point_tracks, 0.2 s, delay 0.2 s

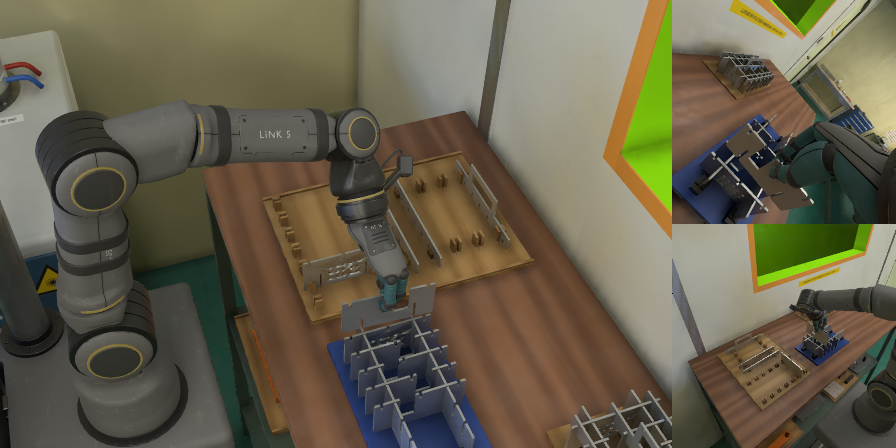R 65 93 1107, 1 71 70, 36 65 -67, 0, tips 13 34 104, 17 45 105, 3 45 106. Base. Camera 1015, 0 -69 -72
0: (389.1, 229.3, 1.022)
1: (382.9, 290.0, 1.113)
2: (389.1, 301.1, 1.100)
3: (0.013, 0.034, 0.104)
4: (0.017, 0.045, 0.105)
5: (0.003, 0.045, 0.106)
base: (0.000, 0.000, 0.000)

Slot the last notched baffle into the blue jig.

0: (425.2, 293.1, 0.959)
1: (416.7, 354.1, 1.048)
2: (424.6, 366.4, 1.034)
3: (0.014, 0.045, 0.100)
4: (0.018, 0.040, 0.103)
5: (0.004, 0.041, 0.104)
